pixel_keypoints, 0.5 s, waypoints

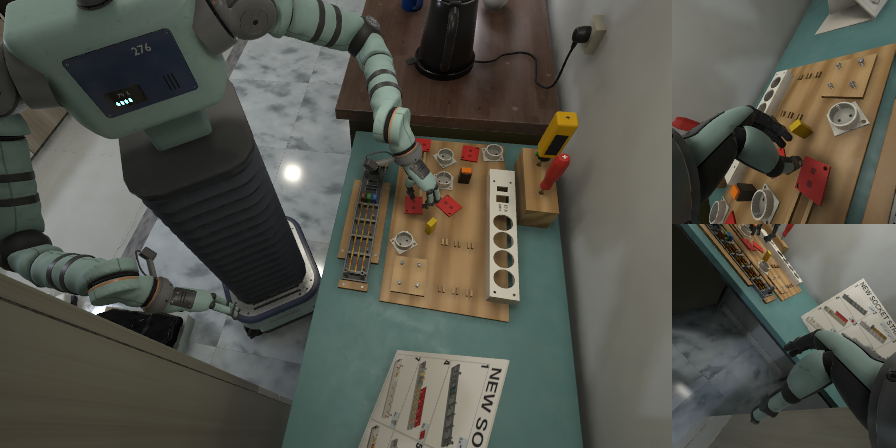R -254 177 750, 9 50 86, 99 4 -13, 81, tips 13 -10 103, 18 89 104, 3 90 105. L 198 -57 868, 9 50 86, -77 -52 38, 24, tips 13 -21 104, 18 -58 105, 4 -57 105. Base. Camera 819, -9 -50 -86

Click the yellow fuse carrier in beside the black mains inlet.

R351597500354624500400629500t500500500 L603444478587479484603498478t500501501i500500500m500500500 B500500500
